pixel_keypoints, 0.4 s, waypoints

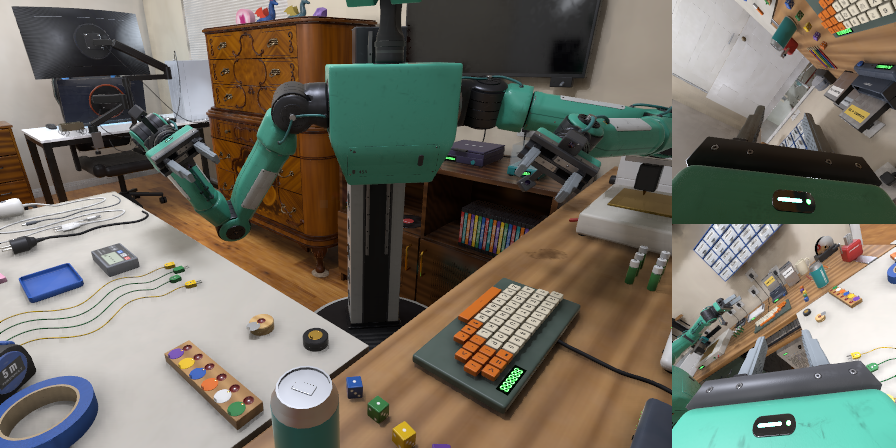R -270 -115 797, 72 44 -54, -67 64 -37, 52. L 306 -64 588, -61 43 -66, 74 60 -29, 56. Camera 1189, -2 -92 -39

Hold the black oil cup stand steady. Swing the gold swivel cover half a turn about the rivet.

R331397391390434457364472453 L692403470679492521647434472
